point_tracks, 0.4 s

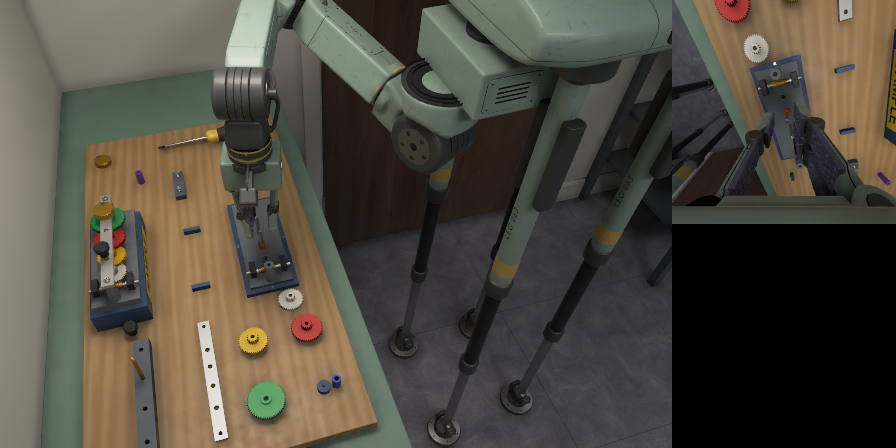R -123 -5 907, 0 67 74, -100 2 -2, 25. Base. Camera 791, 1 -67 -74
0: (251.4, 165.0, 0.818)
1: (273.1, 219.7, 0.908)
2: (245.6, 220.3, 0.907)
base: (0.000, 0.000, 0.000)

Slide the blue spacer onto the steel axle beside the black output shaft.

0: (277.3, 205.4, 0.755)
1: (295.6, 266.0, 0.837)
2: (270.9, 254.5, 0.852)
